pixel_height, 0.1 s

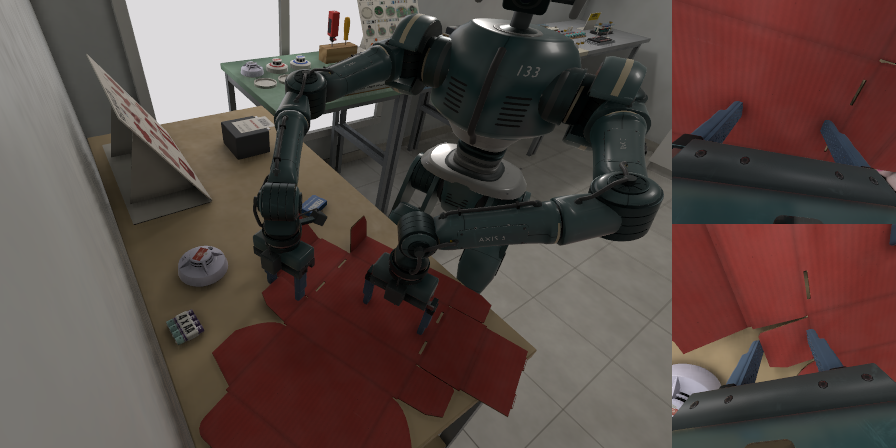R -56 588 480, 3 100 -2, 82 -4 -57, 62. L 163 605 439, 0 100 0, 84 0 -55, 110. Base. Camera 620, 5 66 75, 100 -8 0

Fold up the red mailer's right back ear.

R291282053499500498498 L392315000501500501501 B500500500
